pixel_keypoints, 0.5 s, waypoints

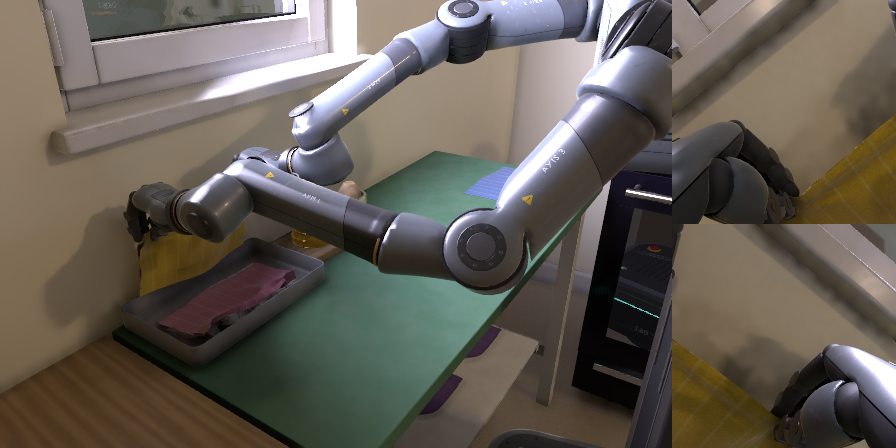R -183 -55 1048, -45 61 65, -70 -70 17, 0, tips 13 46 123, 24 55 123, 6 59 126, -13 51 121. L -297 12 914, -41 59 70, 64 73 -23, 0, tips 15 -44 123, 24 -55 124, 6 -55 125, -13 -50 121. Base. Camera 1344, -3 -90 -43

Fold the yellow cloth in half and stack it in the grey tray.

R426395503407467502398453503t510538477i498481490m500485493r500500500 L335447503324523502316507504t508462477i498520490m500514493r500499500 B500500500
